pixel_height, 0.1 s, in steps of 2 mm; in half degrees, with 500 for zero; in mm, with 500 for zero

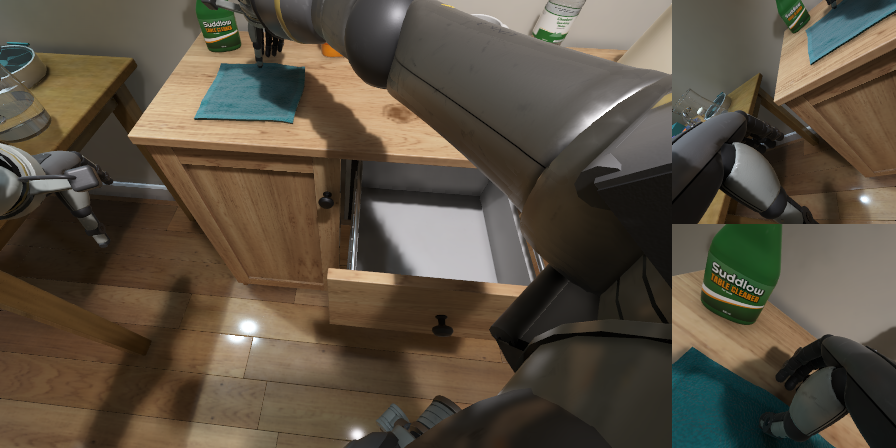R -164 356 680, -15 99 1, 4 0 100, 33, tips 13 16 105, 18 62 105, 3 62 105, -10 63 102, -23 64 92. L -301 315 234, -2 100 4, 37 4 -93, 81, tips 13 10 103, 18 -89 104, 3 -89 105, -11 -90 102, -24 -88 86. Camera 1184, 0 83 55, 100 0 0

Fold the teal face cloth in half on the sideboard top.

R263062406500500500501t500500499i500500500m500500500r500500500l500500500 L101207435
